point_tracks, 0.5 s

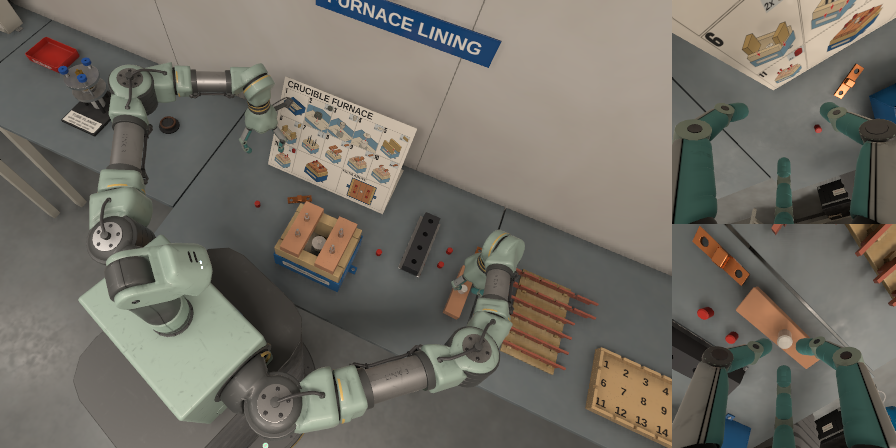R 366 166 1152, -6 45 89, -22 87 -45, 32, tips 0 -24 147, 21 12 146, -21 12 147. L -214 -248 1245, -6 45 89, 90 41 -15, 90, tips 0 54 147, 46 -27 147, -46 -27 147. Base. Camera 1953, 6 -45 -89
0: (482.8, 267.6, 1.045)
1: (467.4, 274.2, 1.164)
2: (465.9, 291.7, 1.140)
3: (0.000, -0.024, 0.147)
4: (0.021, 0.012, 0.146)
5: (-0.021, 0.012, 0.147)
10: (259.6, 113.2, 1.138)
11: (279.9, 147.6, 1.236)
12: (247.9, 133.5, 1.253)
13: (0.000, 0.054, 0.147)
14: (0.046, -0.027, 0.147)
15: (-0.046, -0.027, 0.147)
base: (0.000, 0.000, 0.000)

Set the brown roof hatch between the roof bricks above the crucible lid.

0: (481.3, 269.8, 1.057)
1: (466.1, 276.1, 1.176)
2: (464.7, 293.6, 1.152)
3: (0.000, -0.024, 0.146)
10: (260.1, 113.6, 1.137)
11: (280.4, 148.0, 1.236)
12: (248.3, 133.9, 1.253)
base: (0.000, 0.000, -0.001)
